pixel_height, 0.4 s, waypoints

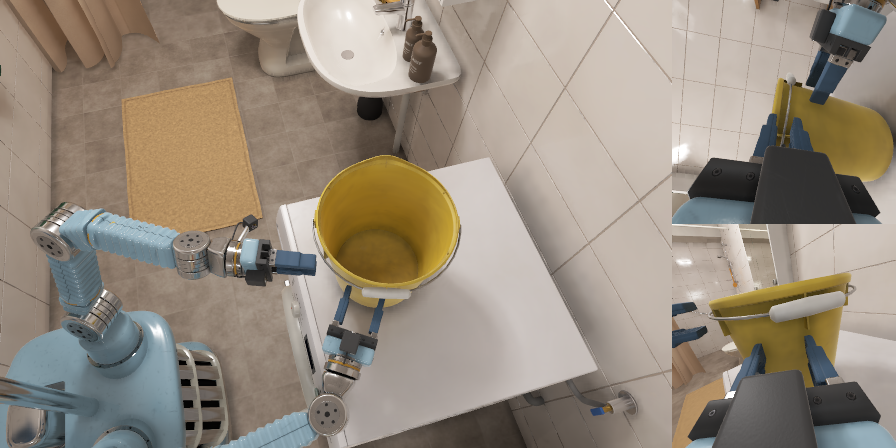R 55 866 275, 30 -8 95, 95 0 -30, 57. L -50 805 320, 100 1 -9, -1 100 0, 22. Camera 1051, 0 89 45, 100 0 0

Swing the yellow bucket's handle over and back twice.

R365290193501500499500 L315262246500500500500
